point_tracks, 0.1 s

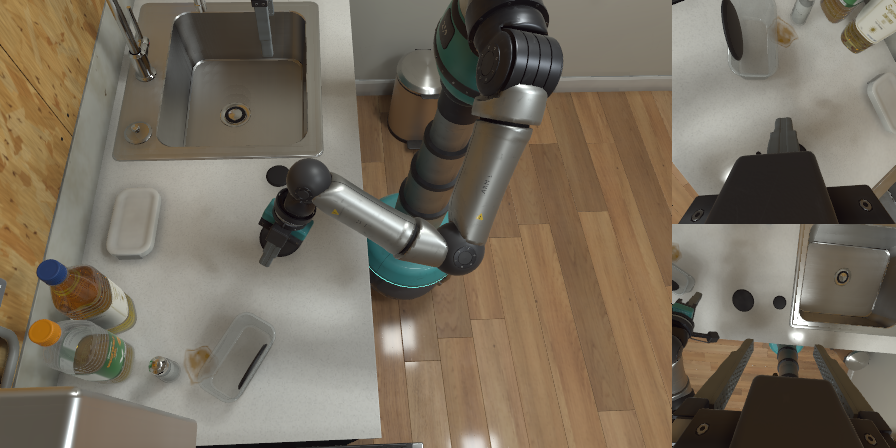R -110 -315 774, -2 43 90, -4 -90 43, 80. L -130 66 906, -39 58 71, -86 -51 -6, 0. Camera 984, 2 -43 -90
0: (257.4, -42.5, 0.666)
1: (265.9, 50.1, 0.753)
2: (267.2, 5.1, 0.796)
10: (285.8, 220.8, 0.820)
11: (261.1, 255.5, 0.905)
12: (270.3, 260.8, 0.906)

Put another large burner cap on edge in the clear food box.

0: (257.3, -42.7, 0.666)
1: (265.7, 50.0, 0.752)
2: (267.1, 4.9, 0.796)
10: (290.4, 210.2, 0.846)
11: (263.8, 240.7, 0.934)
12: (272.8, 245.7, 0.937)
